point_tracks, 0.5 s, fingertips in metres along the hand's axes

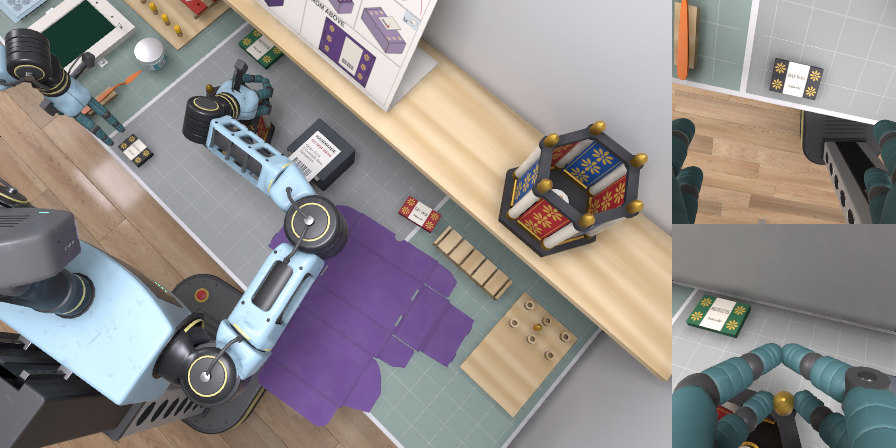R -165 -293 1099, 35 -47 81, 89 44 -13, 0, tips 19 -8 131, 19 5 131, -19 14 131, -19 -14 131. L -521 -222 1068, 0 28 96, 84 51 -15, 112, tips 19 66 131, 19 -66 131, -19 -66 131, -19 66 131. Base. Camera 1154, 0 -28 -96
0: (230.6, 103.7, 1.002)
1: (255.3, 86.2, 1.100)
2: (263.3, 89.9, 1.097)
3 thumb: (0.019, -0.008, 0.131)
4 index: (0.019, 0.005, 0.131)
5 middle: (-0.019, 0.014, 0.131)
6 ring: (-0.019, -0.014, 0.131)
10: (58.5, 87.1, 0.953)
11: (112.6, 132.9, 1.058)
12: (64.4, 102.8, 1.078)
13 thumb: (0.019, 0.066, 0.131)
14 index: (0.019, -0.066, 0.131)
15 middle: (-0.019, -0.066, 0.131)
16 ring: (-0.019, 0.066, 0.131)
base: (0.000, 0.000, 0.000)

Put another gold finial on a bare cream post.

0: (231.8, 106.8, 1.013)
1: (256.1, 89.3, 1.111)
2: (264.0, 93.0, 1.109)
3 thumb: (0.019, -0.007, 0.129)
4 index: (0.019, 0.001, 0.129)
5 middle: (-0.019, 0.009, 0.129)
6 ring: (-0.019, -0.010, 0.129)
10: (58.5, 87.2, 0.953)
11: (112.6, 132.9, 1.058)
12: (64.4, 102.8, 1.078)
